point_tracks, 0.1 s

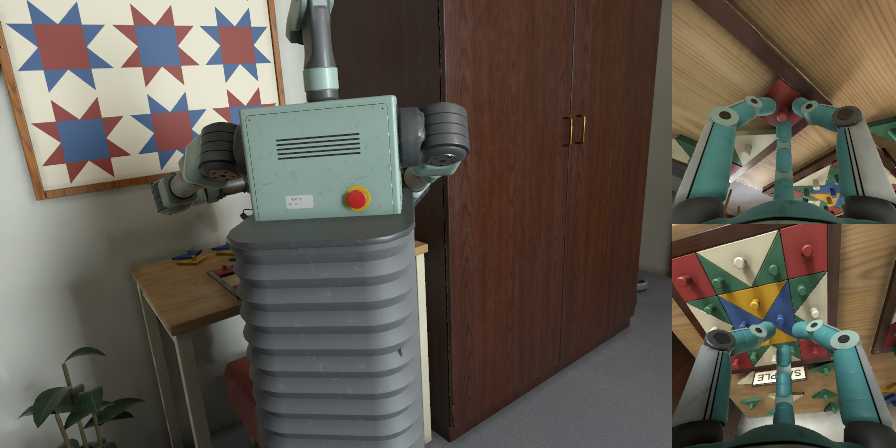R 26 -5 1431, 9 96 25, -99 5 16, 22, tips 0 -19 146, 16 9 146, -16 9 146. L -193 87 1422, 9 96 25, -25 -22 94, 21, tips 0 19 147, 16 -10 147, -16 -9 146. Base. Camera 462, -9 -96 -26
0: (339.9, 184.1, 1.401)
1: (349.7, 221.1, 1.428)
2: (336.7, 221.8, 1.435)
3: (0.000, -0.019, 0.146)
4: (0.016, 0.009, 0.146)
5: (-0.016, 0.009, 0.146)
10: (269.1, 213.6, 1.392)
11: (273.0, 248.7, 1.442)
12: (274.7, 252.4, 1.403)
13: (0.000, 0.019, 0.147)
14: (0.016, -0.010, 0.147)
15: (-0.016, -0.009, 0.146)
base: (0.000, 0.000, 0.000)

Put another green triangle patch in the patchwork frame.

0: (339.8, 184.1, 1.401)
1: (349.7, 221.1, 1.428)
2: (336.6, 221.8, 1.435)
4: (0.017, 0.009, 0.146)
5: (-0.017, 0.009, 0.146)
10: (269.0, 212.2, 1.391)
11: (272.9, 247.4, 1.441)
12: (274.6, 251.1, 1.401)
14: (0.017, -0.010, 0.147)
15: (-0.016, -0.010, 0.146)
